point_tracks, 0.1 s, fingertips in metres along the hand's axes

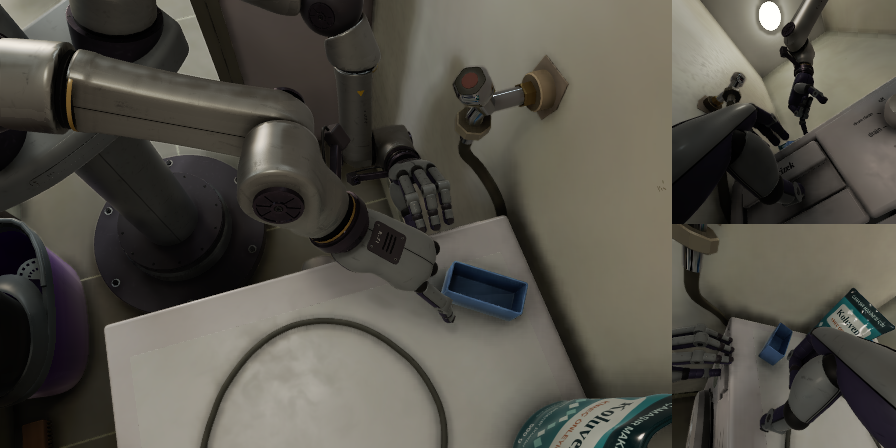R 77 59 644, 5 37 93, 94 30 -17, 12, tips 16 0 137, 22 31 83, 6 28 83, -19 129 130. L 132 13 771, 22 91 -35, 2 35 94, 70, tips 16 -8 137, 26 -94 138, 6 -95 138, -16 -95 134. Camera 1538, -2 -36 -93
0: (402.5, 236.9, 0.533)
1: (383.3, 265.3, 0.647)
2: (407.7, 273.4, 0.641)
3 thumb: (0.016, 0.000, 0.137)
4 index: (0.022, 0.031, 0.083)
5 middle: (0.006, 0.028, 0.083)
6 ring: (-0.019, 0.129, 0.130)
10: (400.8, 163.1, 0.813)
11: (417.8, 241.1, 0.813)
12: (425.8, 221.2, 0.729)
13 thumb: (0.016, -0.008, 0.137)
14 index: (0.026, -0.094, 0.138)
15 middle: (0.006, -0.095, 0.138)
16 ring: (-0.016, -0.095, 0.134)

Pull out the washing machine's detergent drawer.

0: (402.5, 237.0, 0.533)
1: (383.3, 265.3, 0.647)
2: (407.7, 273.5, 0.641)
5 middle: (0.005, 0.027, 0.083)
6 ring: (-0.019, 0.130, 0.130)
10: (401.8, 165.9, 0.810)
11: (419.0, 244.1, 0.810)
12: (427.1, 224.5, 0.726)
15 middle: (0.005, -0.095, 0.138)
